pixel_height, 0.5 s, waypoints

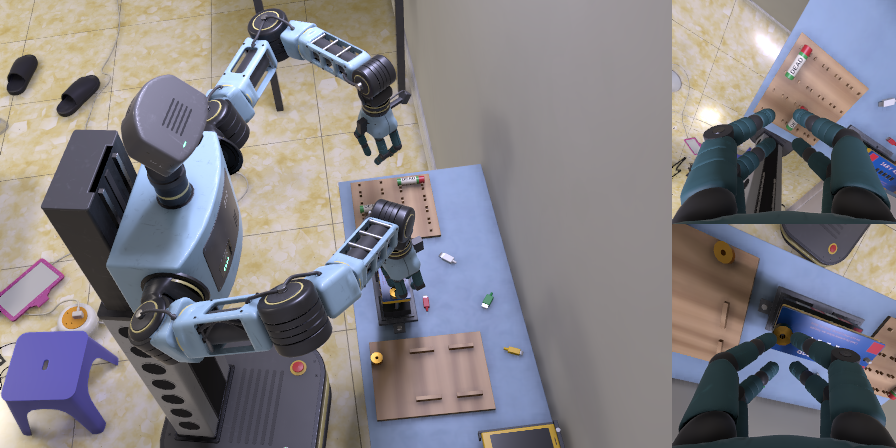R 17 1300 822, 7 100 3, -43 0 90, 13, tips 18 -15 131, 19 15 131, -19 14 131, -19 -14 131. L -18 1260 1146, 0 100 -1, 62 -1 -79, 17, tips 19 17 131, 19 -17 131, -19 -17 130, -19 17 131. Base. Camera 1411, -7 80 60, 100 9 0

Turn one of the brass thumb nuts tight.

R392279112501348500499t500500500i500500500m500500500r500500500 L378150151500500500499t500500500i500499500m500500500r500499500 B500500500
